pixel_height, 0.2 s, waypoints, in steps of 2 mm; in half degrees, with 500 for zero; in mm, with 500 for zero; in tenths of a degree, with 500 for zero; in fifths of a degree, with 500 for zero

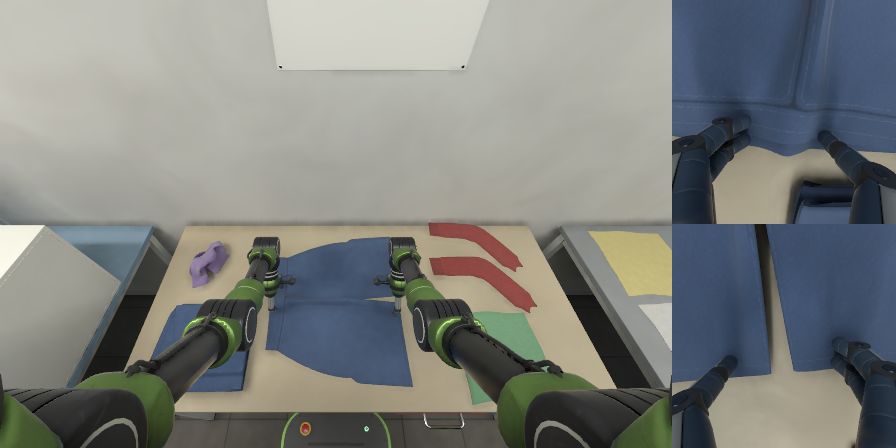R 210 963 418, 0 100 1, 0 -1 100, 102, tips 0 -60 145, 12 59 146, -12 59 146. L -220 963 419, 0 100 1, 0 1 -100, 72, tips 0 46 145, 12 -43 146, -12 -44 146. Base. Head 0 52. Camera 1761, 0 78 62, 100 0 0

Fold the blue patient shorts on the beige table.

R392296397500500500506t500496500i500502500m500503500 L276297398500500500514t500505499i500491499m500492500 B500500500 E501500
